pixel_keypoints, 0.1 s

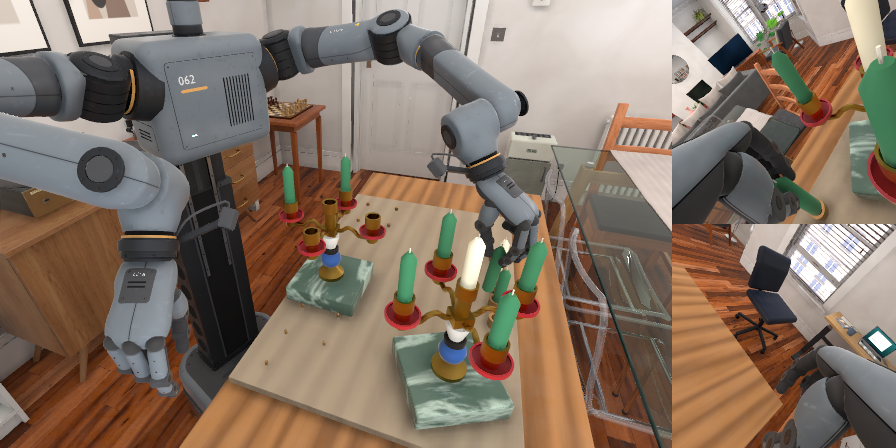R -204 175 451, 1 84 54, 0 54 -84, 28, tips 16 16 123, 26 76 125, 6 43 75, -13 40 67. L 280 51 623, 2 85 52, -70 -36 62, 12, tips 17 -31 123, 25 -60 125, 6 -60 124, -13 -42 57. Base. Camera 567, -1 -85 -53

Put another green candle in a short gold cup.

R309602500343687496329731504t501499500i500500500m500500500r500500500 L664408462643505461654512472t502482494i499512496m500508497r500500500 B500500500
